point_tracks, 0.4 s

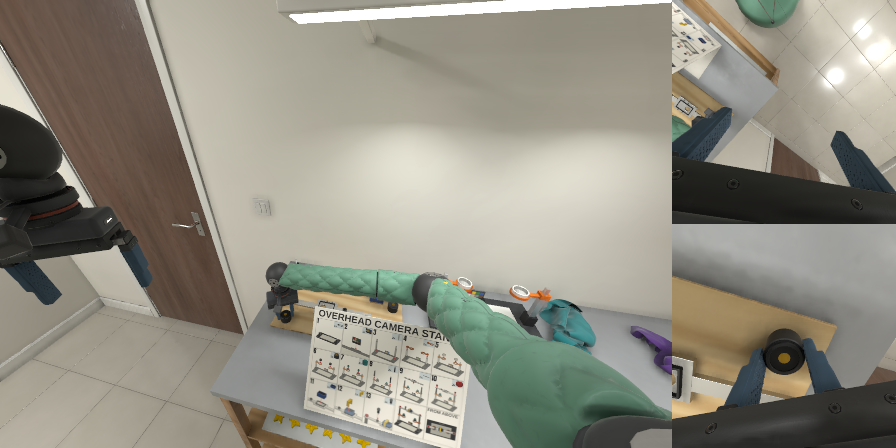R -200 358 888, 0 87 50, -95 15 -26, 41. L -368 96 347, 0 87 50, -96 14 -25, 110. Base. Camera 796, 0 -86 -50
0: (280.8, 291.7, 0.828)
1: (292.2, 311.4, 0.895)
2: (276.6, 315.3, 0.880)
10: (48.7, 216.5, 0.287)
11: (43.9, 294.0, 0.331)
12: (146.9, 276.2, 0.364)
base: (0.000, 0.000, 0.000)

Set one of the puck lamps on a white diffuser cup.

0: (282.4, 288.5, 0.819)
1: (292.6, 308.9, 0.886)
2: (279.3, 312.2, 0.873)
10: (48.8, 216.5, 0.287)
11: (43.9, 293.9, 0.331)
12: (146.9, 276.2, 0.364)
